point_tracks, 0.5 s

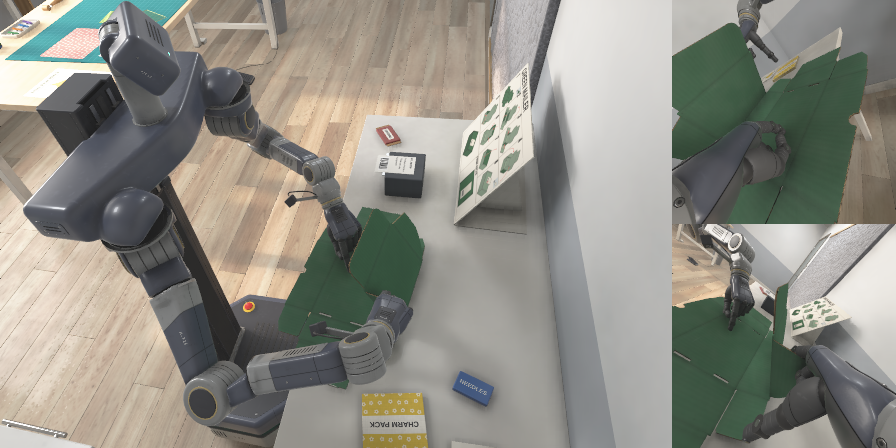R 108 212 973, 19 46 87, 35 -86 38, 71, tips 36 -13 122, 31 105 123, 5 40 62, -10 37 59, -22 37 55. L 23 83 1242, 17 79 59, -42 -48 77, 0, tips 33 -78 95, 30 -110 121, 6 -40 64, -10 -37 59, -22 -37 55. Base. Camera 973, -8 -67 -74
0: (379.9, 305.4, 0.869)
1: (379.2, 342.8, 0.956)
2: (392.1, 302.8, 0.990)
3: (0.036, -0.013, 0.122)
4: (0.031, 0.105, 0.123)
5: (0.005, 0.040, 0.062)
6: (-0.010, 0.037, 0.059)
7: (-0.022, 0.037, 0.055)
10: (336.1, 218.4, 1.171)
11: (341.8, 251.5, 1.250)
12: (344.9, 255.5, 1.234)
13: (0.033, -0.078, 0.095)
14: (0.030, -0.110, 0.121)
15: (0.006, -0.040, 0.064)
16: (-0.010, -0.037, 0.059)
17: (-0.022, -0.037, 0.055)
base: (0.000, 0.000, 0.000)

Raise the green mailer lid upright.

0: (394.7, 297.7, 0.815)
1: (391.5, 337.4, 0.903)
2: (409.3, 297.4, 0.933)
4: (0.031, 0.103, 0.124)
5: (0.005, 0.040, 0.063)
7: (-0.021, 0.037, 0.055)
10: (337.4, 223.7, 1.177)
11: (342.0, 254.4, 1.261)
12: (345.2, 258.7, 1.247)
13: (0.033, -0.077, 0.095)
14: (0.028, -0.098, 0.125)
17: (-0.022, -0.038, 0.055)
